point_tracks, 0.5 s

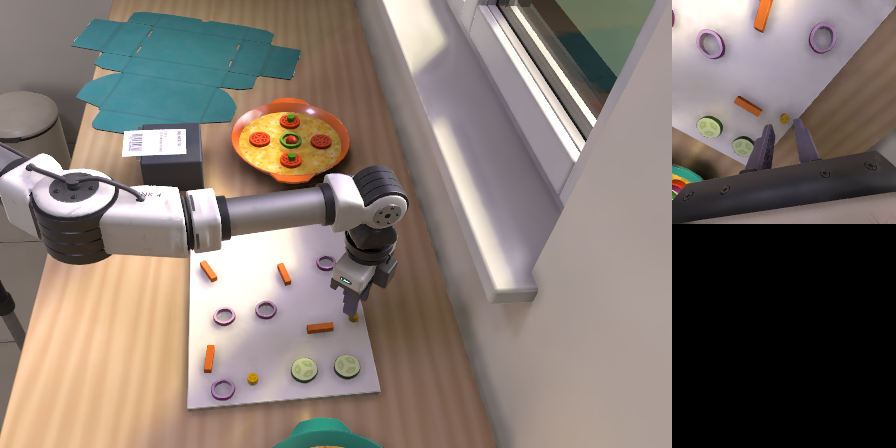R 32 120 948, -10 69 71, 52 -58 63, 27. Base. Camera 815, 10 -69 -71
0: (366.0, 248.7, 0.862)
1: (347.7, 309.6, 0.933)
2: (362.6, 289.8, 0.963)
base: (0.000, 0.000, 0.000)

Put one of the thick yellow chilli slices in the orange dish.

0: (365.0, 254.4, 0.873)
1: (347.6, 313.7, 0.945)
2: (361.5, 295.2, 0.973)
